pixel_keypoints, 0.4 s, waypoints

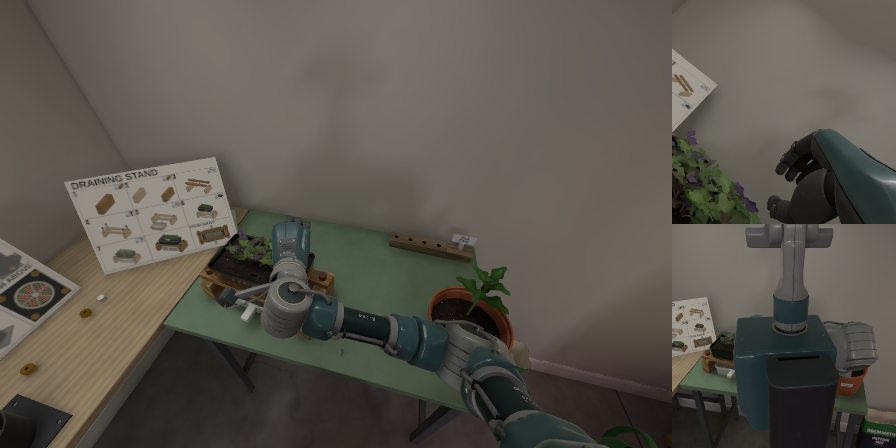R -109 40 609, -3 6 100, -10 -99 5, 25, tips 15 27 124, 21 66 125, 4 67 125, -13 67 121, -28 70 109. Base. Head -3 43. Camera 694, 0 -73 -68

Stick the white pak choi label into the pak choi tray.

R443525500t500500500i500500500m500501499r500500500l500500500 B511465522 E501500
